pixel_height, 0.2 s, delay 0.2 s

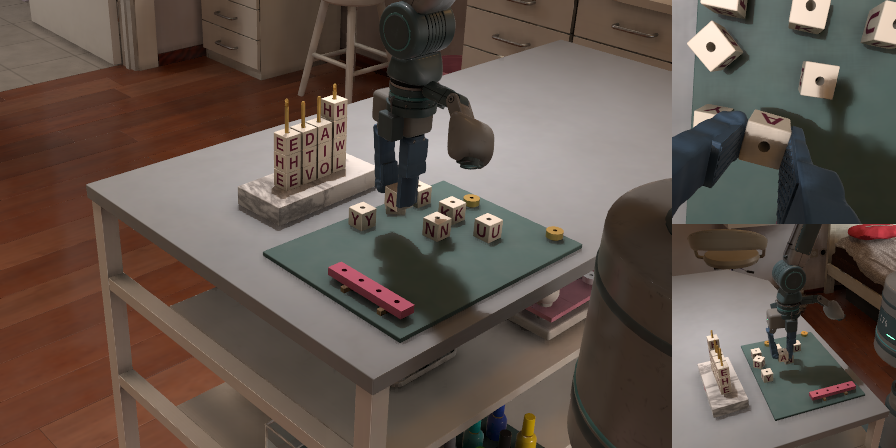R 112 599 1208, -1 100 1, 58 1 -81, 29. Base. Camera 679, 1 47 88, 100 -2 0

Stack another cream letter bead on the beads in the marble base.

R381130162500495499496 B500500500
